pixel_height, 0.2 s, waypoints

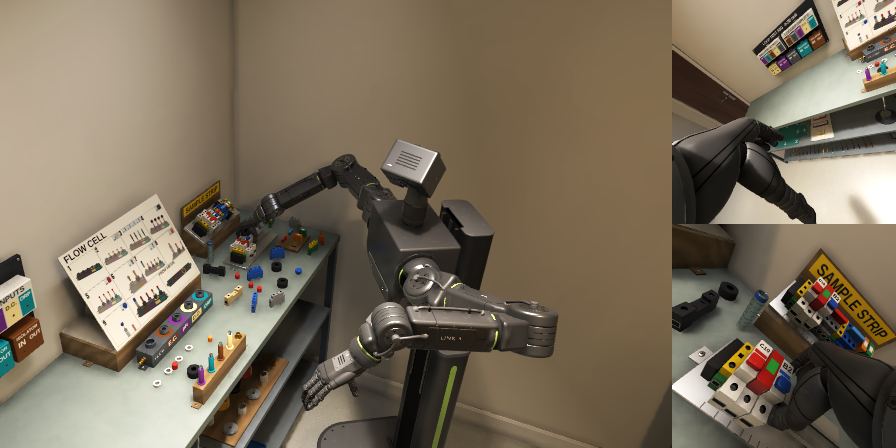R -242 1136 1809, -1 100 0, -94 -1 35, 28, tips 10 12 104, 11 67 105, 6 38 53, -9 36 47, -18 35 43. L 60 842 798, 0 100 0, 98 0 21, 81, tips 13 10 103, 18 -89 104, 3 -90 105, -11 -90 102, -24 -88 86. Base. Camera 1193, 4 49 87, 100 -8 0

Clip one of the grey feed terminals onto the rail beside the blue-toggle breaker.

R246241057500500500505t500496500i500507500m500500501r500499501l501499501 L330394350 B500500500
